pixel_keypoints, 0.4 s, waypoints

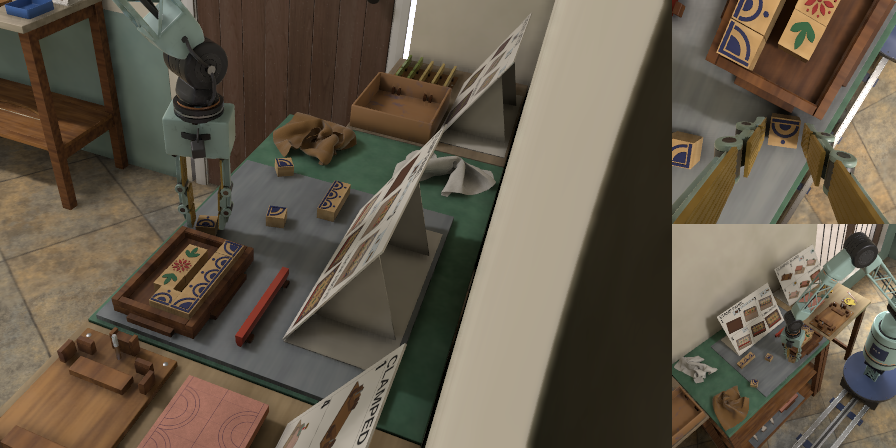R -268 -19 1242, -8 79 61, -100 -7 -3, 52. Base. Camera 1645, 7 -79 -61

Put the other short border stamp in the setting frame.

R367412500382486500359484500 B500500500
